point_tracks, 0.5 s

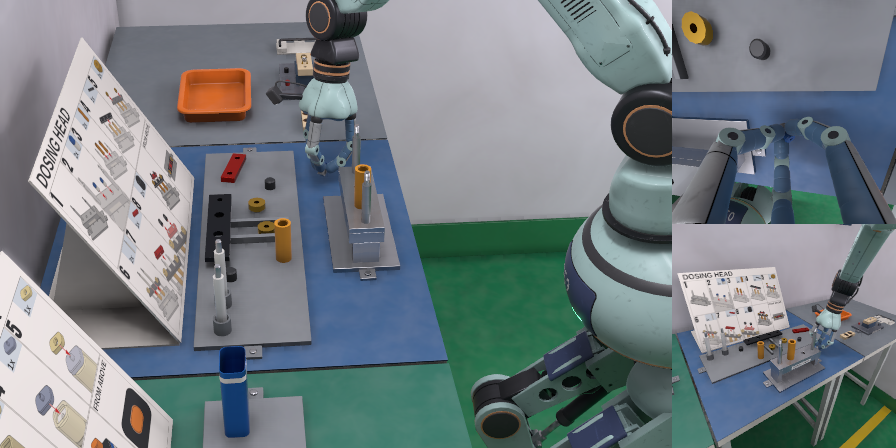R -22 -101 1536, -9 91 41, 45 -33 83, 6, tips 0 -8 143, 12 3 145, -12 4 145. Camera 811, 1 -83 -56
0: (328.3, 94.8, 1.487)
1: (318.5, 165.3, 1.525)
2: (325.6, 161.1, 1.547)
3: (0.000, -0.008, 0.143)
4: (0.012, 0.003, 0.145)
5: (-0.012, 0.004, 0.145)

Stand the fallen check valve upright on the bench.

0: (322.1, 98.5, 1.472)
1: (320.6, 164.6, 1.534)
2: (326.2, 159.1, 1.548)
3: (0.000, -0.007, 0.143)
4: (-0.001, 0.002, 0.139)
5: (0.001, 0.002, 0.139)
